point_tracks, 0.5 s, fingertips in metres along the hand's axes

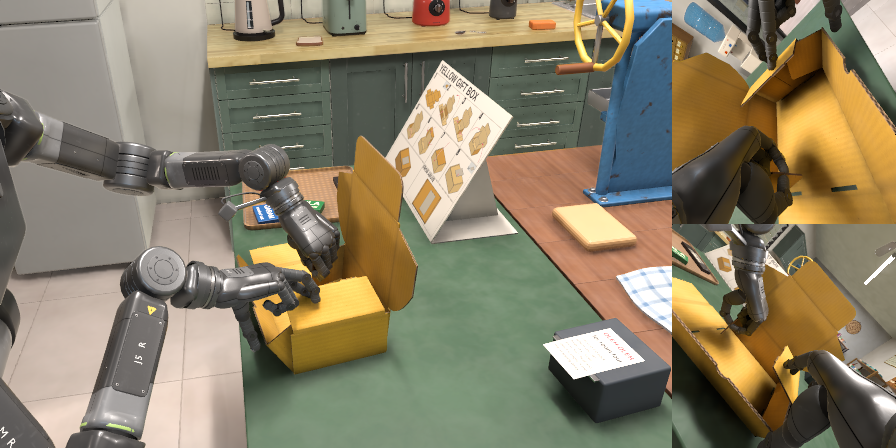R -82 145 972, 46 73 50, 74 -63 24, 96, tips 15 -10 123, 24 106 124, 6 104 125, -10 40 66, -22 39 60. L -33 96 1162, 20 77 61, -63 -37 68, 0, tips 14 -36 107, 20 -49 108, 6 -46 60, -10 -43 56, -22 -42 51. Base. Camera 688, -3 -87 -49
0: (239.9, 262.7, 0.912)
1: (252.6, 343.2, 0.958)
2: (310.2, 293.0, 0.986)
3 thumb: (0.015, -0.010, 0.123)
4 index: (0.024, 0.106, 0.124)
5 middle: (0.006, 0.104, 0.125)
6 ring: (-0.010, 0.040, 0.066)
7 little: (-0.022, 0.039, 0.060)
10: (301.8, 225.0, 1.089)
11: (313.7, 273.0, 1.169)
12: (320.3, 277.7, 1.155)
13 thumb: (0.014, -0.036, 0.107)
14 index: (0.020, -0.049, 0.108)
15 middle: (0.006, -0.046, 0.060)
16 ring: (-0.010, -0.043, 0.056)
17 little: (-0.022, -0.042, 0.051)
base: (0.000, 0.000, 0.000)

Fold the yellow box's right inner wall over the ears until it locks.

0: (243.0, 262.3, 0.913)
1: (255.2, 342.6, 0.959)
2: (312.3, 292.1, 0.988)
4 index: (0.024, 0.105, 0.124)
5 middle: (0.006, 0.105, 0.125)
10: (293.9, 233.5, 1.094)
11: (311.9, 278.6, 1.174)
12: (318.5, 283.0, 1.160)
13 thumb: (0.021, -0.061, 0.089)
14 index: (0.024, -0.029, 0.089)
15 middle: (0.006, -0.045, 0.063)
